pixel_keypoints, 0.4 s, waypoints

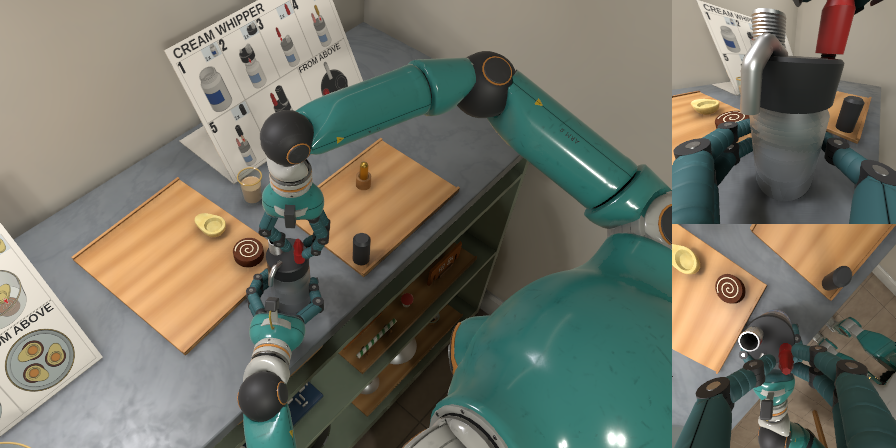R -63 34 982, 0 62 78, 100 4 -4, 17, tips 0 -18 145, 12 16 147, -12 16 147. L -85 104 1082, 10 -65 76, 99 7 -7, 65, tips 0 44 145, 12 -38 146, -12 -38 146. Base. Camera 963, -1 -63 -78

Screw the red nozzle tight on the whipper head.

R457458500454541491468524508t500500500i500500500m500500500 L440665500471589501432584500t500472495i500522495m500523495 B500500500
